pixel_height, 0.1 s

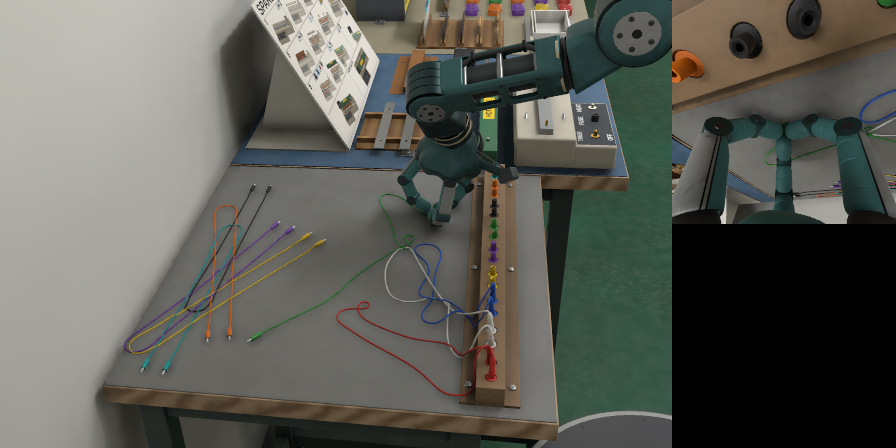R 108 677 1068, -22 97 11, -83 -13 -54, 6, tips 0 -11 136, 10 6 136, -10 6 137. Base. Camera 677, -3 54 84, 100 6 0

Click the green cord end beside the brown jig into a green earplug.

R431214000500500500494t500499500i496498500m505497500 B500500500
